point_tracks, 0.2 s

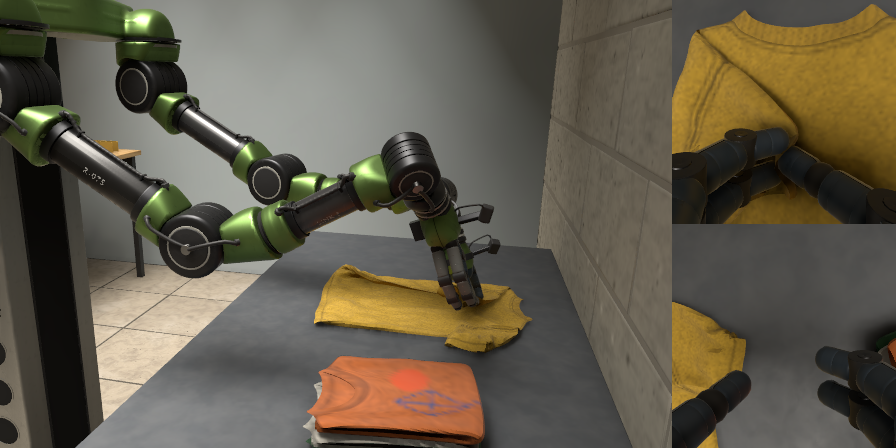R 203 108 901, 35 93 14, -29 25 -92, 39, tips 0 -29 146, 12 27 147, -12 28 147. L 280 151 1150, 42 72 55, -4 62 -79, 0, tips 0 5 142, 12 -6 145, -12 -7 145. Base. Camera 1268, 1 -97 -26
0: (438.5, 220.7, 0.884)
1: (464.3, 284.2, 0.928)
2: (461.3, 297.6, 0.873)
3: (0.000, -0.029, 0.146)
4: (0.012, 0.027, 0.147)
5: (-0.012, 0.028, 0.147)
10: (455.2, 256.3, 1.084)
11: (473.7, 300.7, 1.143)
12: (472.1, 293.6, 1.158)
13: (0.000, 0.005, 0.142)
14: (0.012, -0.006, 0.145)
15: (-0.012, -0.007, 0.145)
base: (0.000, 0.000, 0.000)

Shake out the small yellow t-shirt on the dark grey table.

0: (438.5, 220.6, 0.884)
1: (464.3, 284.1, 0.929)
2: (461.3, 297.5, 0.873)
3: (0.000, -0.028, 0.146)
4: (0.012, 0.028, 0.147)
5: (-0.012, 0.027, 0.147)
10: (455.1, 255.4, 1.084)
11: (473.8, 301.1, 1.140)
12: (471.7, 291.6, 1.161)
13: (0.000, 0.015, 0.145)
14: (0.012, -0.014, 0.147)
15: (-0.012, -0.014, 0.147)
